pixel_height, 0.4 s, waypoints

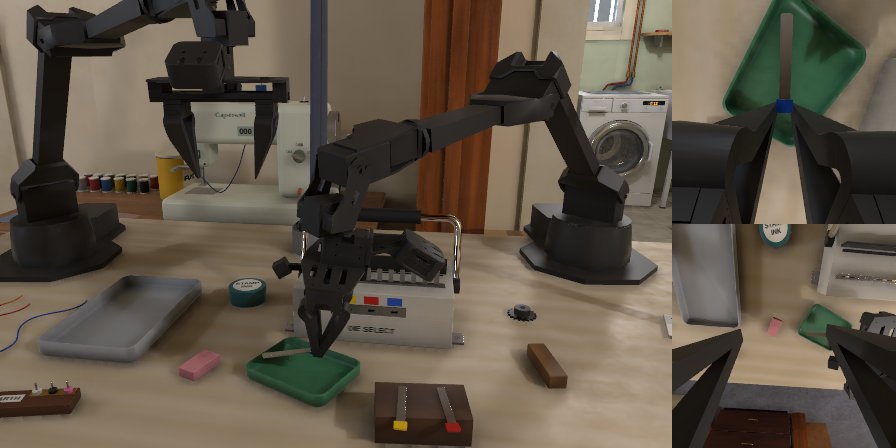R -128 125 617, -1 100 3, 100 1 -3, 66. L -17 306 529, -11 99 1, 9 0 100, 11. Camera 349, 0 30 95, 100 1 0

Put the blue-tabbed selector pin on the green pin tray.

R225168224500500500500 L321363019501500500490
